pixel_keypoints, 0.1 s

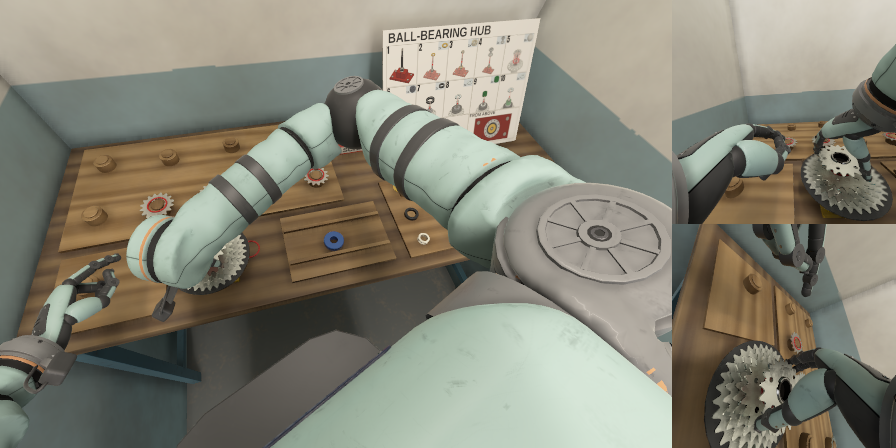R -241 52 529, 18 33 93, -81 -48 33, 79, tips 14 7 107, 19 98 100, 3 98 105. L -317 100 441, 43 -6 90, 60 77 -23, 0, tips 27 -66 80, 24 -92 102, 4 -34 54. Base. Camera 578, 5 -54 -84

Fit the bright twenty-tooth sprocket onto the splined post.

R319514506384561510353525500t499508500i500497501m500496502 L179638500t500500500i500501500m500500500 B500500500
